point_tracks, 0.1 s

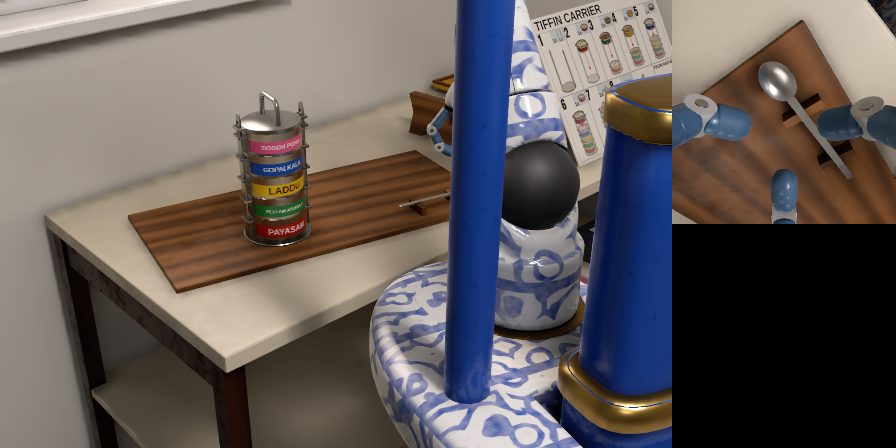R 234 -119 1537, -1 91 42, -61 33 -72, 46, tips 0 -31 133, 27 16 133, -27 15 132. Camera 1531, -3 -89 -46
0: (471.9, 89.8, 1.486)
1: (476.1, 150.6, 1.560)
2: (457.4, 160.7, 1.513)
3: (0.000, -0.031, 0.133)
4: (0.027, 0.016, 0.133)
5: (-0.027, 0.015, 0.132)

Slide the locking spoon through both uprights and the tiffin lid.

0: (476.1, 102.5, 1.499)
1: (480.2, 161.9, 1.574)
2: (461.7, 172.5, 1.528)
5: (-0.026, 0.015, 0.132)
